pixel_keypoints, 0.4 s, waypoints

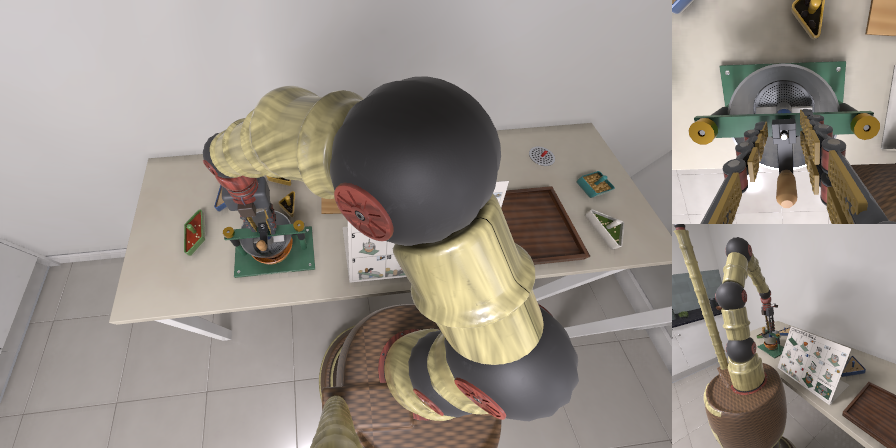R -196 2 770, 0 46 89, 99 -11 6, 37. Camera 873, 0 -46 -89

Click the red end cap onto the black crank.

R409439419411482431434480430
